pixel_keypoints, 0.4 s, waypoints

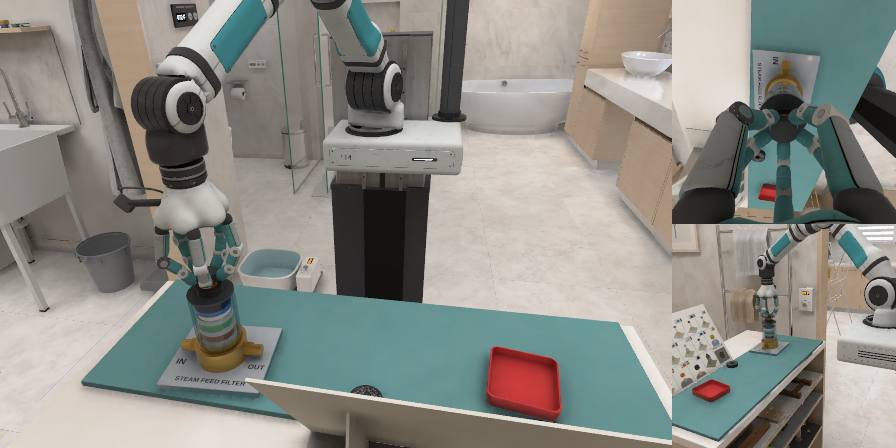R -200 73 663, 5 89 46, 84 -28 47, 30, tips 0 -23 146, 22 -7 146, 14 19 146, -14 19 146, -22 -7 146. Base. Camera 553, -4 -89 -46

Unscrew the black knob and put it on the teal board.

R354461498359573503381561494t500513493i481506490m489484490r513484489l518506490
